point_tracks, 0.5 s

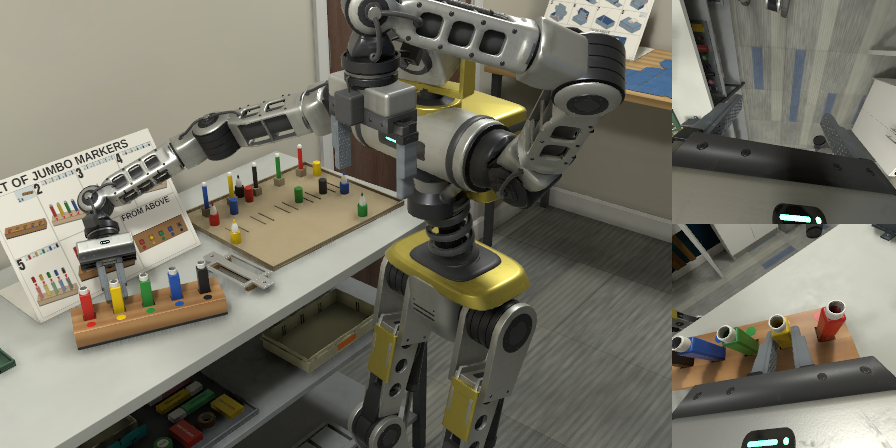R -438 141 1600, 30 89 -35, -93 20 -30, 20. L 46 -64 1006, 4 88 47, 61 35 -71, 110. Base. Camera 935, -4 -88 -47
0: (103.4, 240.0, 1.642)
1: (125.5, 291.7, 1.606)
2: (105.1, 296.2, 1.594)
10: (370.2, 79.2, 0.950)
11: (406.8, 188.5, 0.960)
12: (339.9, 156.5, 1.052)
base: (0.000, 0.000, 0.000)

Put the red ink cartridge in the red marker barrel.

0: (103.4, 239.7, 1.641)
1: (130.0, 290.6, 1.609)
2: (101.4, 297.1, 1.592)
10: (368.7, 79.4, 0.949)
11: (405.5, 188.6, 0.960)
12: (338.7, 156.7, 1.052)
